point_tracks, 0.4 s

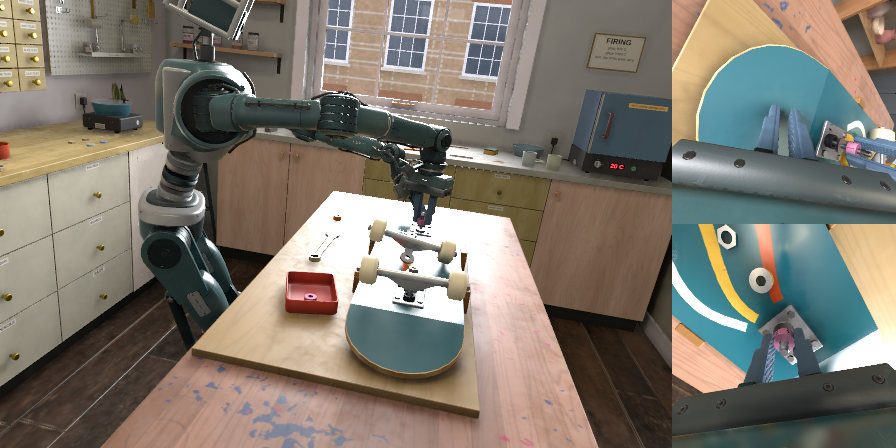R 224 -14 1302, -11 94 33, -78 -28 55, 24. L 253 -23 1445, 40 89 -23, 3 -27 -96, 12. Base. Camera 492, 10 -94 -32
0: (429.2, 172.6, 1.263)
1: (429.0, 219.9, 1.290)
2: (414.2, 215.3, 1.314)
10: (404.7, 178.8, 1.473)
11: (423.9, 213.4, 1.430)
12: (421.6, 216.5, 1.460)
base: (0.000, 0.000, 0.000)

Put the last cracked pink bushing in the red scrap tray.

0: (429.9, 170.5, 1.261)
1: (425.5, 216.7, 1.295)
2: (418.7, 214.5, 1.306)
10: (404.6, 179.7, 1.474)
11: (423.7, 214.3, 1.431)
12: (421.4, 217.4, 1.462)
